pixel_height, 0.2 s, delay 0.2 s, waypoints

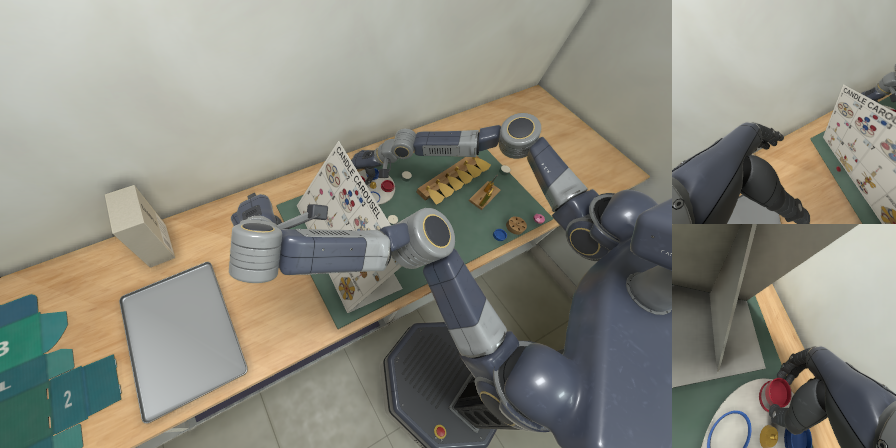R 120 928 737, 0 100 0, -94 0 35, 36, tips 15 21 124, 24 72 125, 7 72 125, -10 43 56, -22 42 51. L -101 594 341, 14 97 18, 45 10 -89, 96, tips 15 12 123, 21 -106 124, 4 -106 125, -13 -107 122, -28 -104 102. Base. Camera 981, 3 86 51, 100 -4 0

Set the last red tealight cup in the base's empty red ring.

R359179046500500500486t501510498i499495499m500495499r500499500l501499501 L274227388500500500500 B500500500
